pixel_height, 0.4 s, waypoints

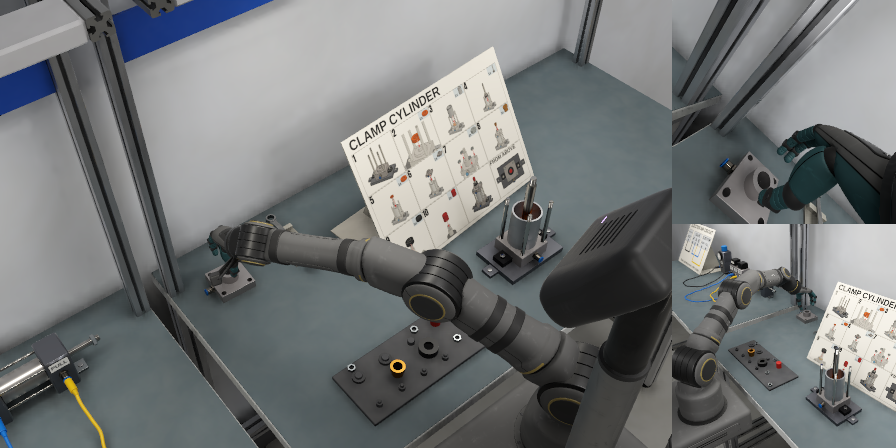R -244 1151 1004, -9 98 15, -52 -17 83, 46, tips 12 10 105, 20 69 105, 5 68 105. Base. Camera 1220, -2 72 69, 100 3 0

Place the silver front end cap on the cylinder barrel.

R228269037500500500501t500500500i500500500m500500500
